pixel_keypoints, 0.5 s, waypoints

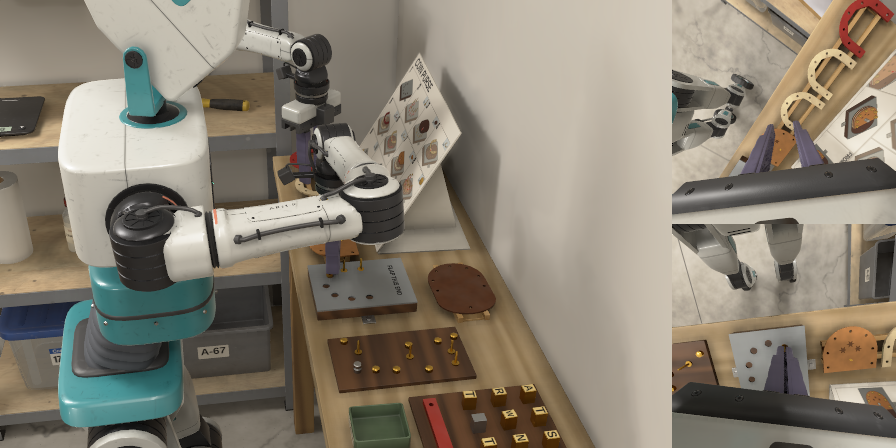R -6 78 1594, -1 85 53, 11 -52 84, 3. L -49 -104 1741, -1 85 53, 63 -41 66, 34. Base. Camera 957, 0 -85 -53

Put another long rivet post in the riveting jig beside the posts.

R496483501495571498498555505 L475343500484416500467430500 B500500500
